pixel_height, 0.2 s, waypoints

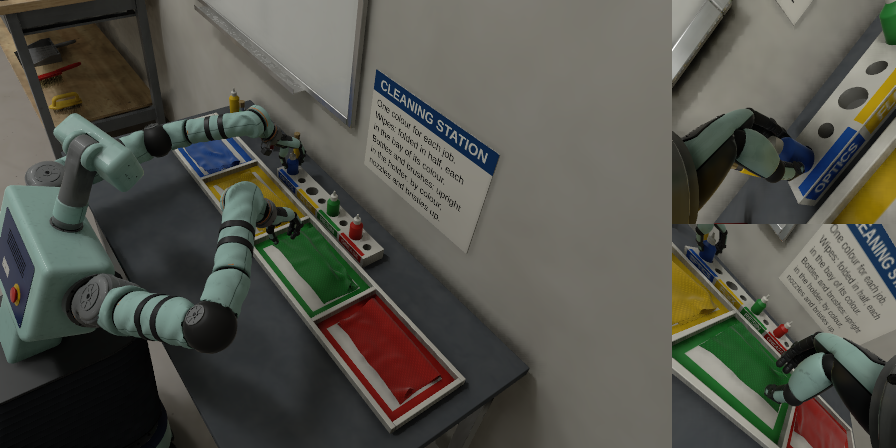R -64 908 917, 5 100 4, 81 -7 58, 27, tips 13 19 104, 18 59 105, 3 59 105. L -64 1003 1333, 8 100 4, -90 9 -43, 29, tips 13 -17 104, 17 -59 105, 3 -59 105. Base. Camera 1066, 5 68 73, 100 -7 0

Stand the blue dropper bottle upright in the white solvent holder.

R283236158500500500499t500500500i500500500m500500500 L292162063500500500485t500487497i500508498m501504499
